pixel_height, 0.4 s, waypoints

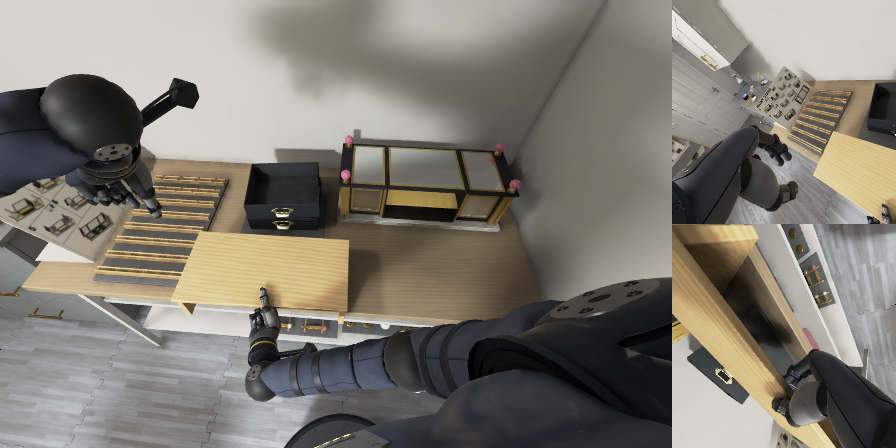R -183 725 338, -30 -23 92, 5 96 26, 5, tips 16 35 124, 21 56 126, 6 55 125, -10 43 56, -22 42 51. L -296 353 315, 0 100 -1, 82 0 -57, 29, tips 15 -25 124, 24 -68 125, 7 -69 125, -10 -40 66, -21 -39 60. Base. Head -25 52. Camera 828, 0 79 62, 100 0 0

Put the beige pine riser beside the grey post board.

R265295091496501497495t502533484i498479490m499488494r500500500l501500500 L145203475500500500501t500500500i500500500m500500500r500500500l500500500 B500500500
